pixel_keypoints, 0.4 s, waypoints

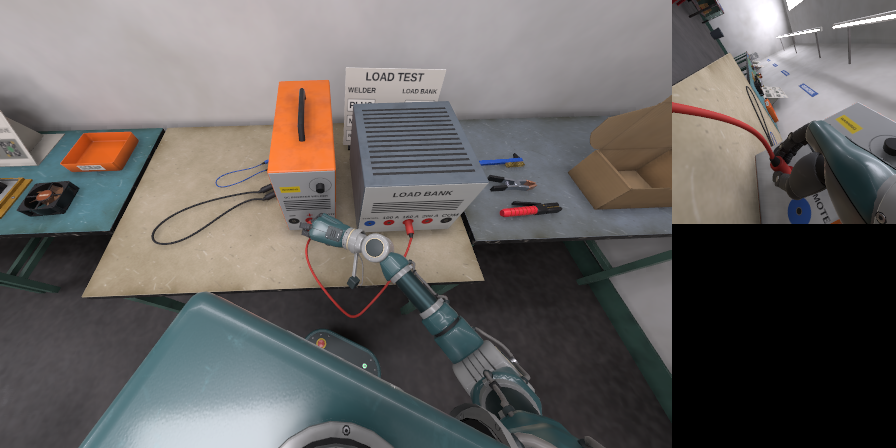R -74 21 686, -45 -10 89, -83 -32 -46, 14, tips 14 32 124, 23 61 125, 8 61 124, -10 43 56, -22 42 51. Base. Head 24 60. Camera 671, 0 -50 -87

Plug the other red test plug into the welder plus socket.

R493508515480501508474498518t507539480i497480492m498482491r500499500l500500500 B500500500
